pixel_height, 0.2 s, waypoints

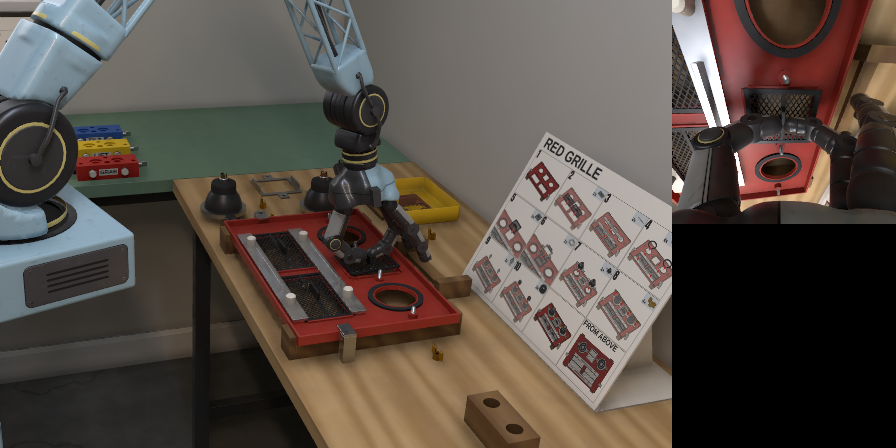R 102 714 1461, 15 99 0, 92 -14 37, 0, tips 0 -14 157, 30 95 176, 0 9 160, -30 96 176. Camera 728, 3 41 91, 100 -6 0

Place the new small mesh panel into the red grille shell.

R367258011502500505500t500503498i500500500m500494497r500501499
